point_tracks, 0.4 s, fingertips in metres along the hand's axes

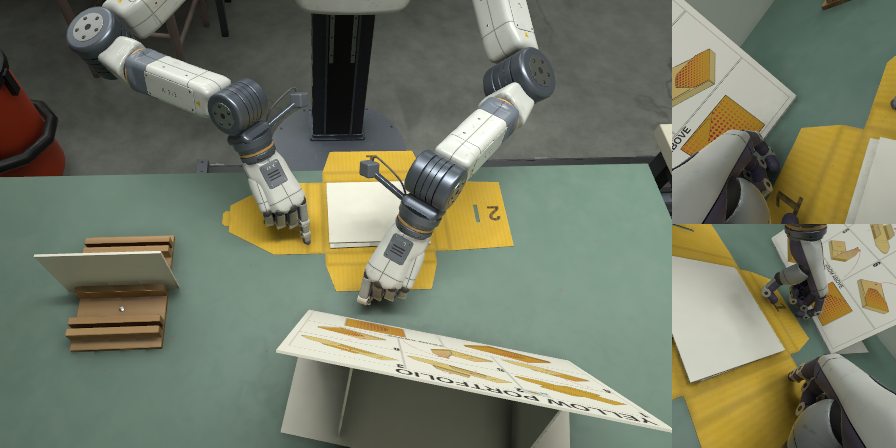R -86 -15 959, -3 51 86, 57 71 -40, 74, tips 15 -13 122, 15 106 124, 6 44 74, -10 40 67, -21 39 60. L 75 99 913, -1 48 88, 54 -74 41, 29, tips 15 -16 107, 16 -78 107, 6 -43 74, -10 -40 66, -21 -39 60. Camera 832, 3 -51 -86
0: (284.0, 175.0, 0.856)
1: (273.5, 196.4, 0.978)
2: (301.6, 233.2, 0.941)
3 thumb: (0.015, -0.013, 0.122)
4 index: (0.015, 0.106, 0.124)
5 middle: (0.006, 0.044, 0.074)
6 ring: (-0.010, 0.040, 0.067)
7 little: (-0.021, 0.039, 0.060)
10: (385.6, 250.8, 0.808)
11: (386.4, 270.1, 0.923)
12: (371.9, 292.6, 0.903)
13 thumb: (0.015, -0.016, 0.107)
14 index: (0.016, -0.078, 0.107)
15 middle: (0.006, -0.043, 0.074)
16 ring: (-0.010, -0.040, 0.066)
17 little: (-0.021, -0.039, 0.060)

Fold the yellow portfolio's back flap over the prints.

0: (283.6, 182.4, 0.875)
1: (276.0, 205.4, 0.994)
2: (299.1, 235.8, 0.962)
3 thumb: (0.019, 0.000, 0.126)
4 index: (0.016, 0.107, 0.123)
10: (385.1, 249.3, 0.815)
11: (386.1, 268.1, 0.930)
12: (371.4, 290.6, 0.910)
13 thumb: (0.016, -0.016, 0.107)
14 index: (0.016, -0.078, 0.108)
15 middle: (0.006, -0.043, 0.075)
